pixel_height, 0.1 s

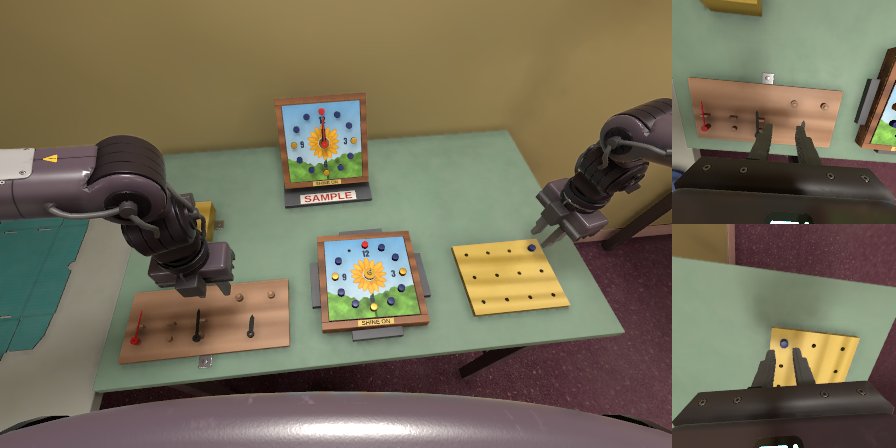R 437 590 364, 0 100 0, 31 0 -95, 24. L -217 546 226, 0 100 0, 99 0 10, 32. Base. Head 0 56. Camera 658, 0 83 56, 100 0 0

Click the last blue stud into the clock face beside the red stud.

R538240044500500499500 L213288111 B500500500 E500500
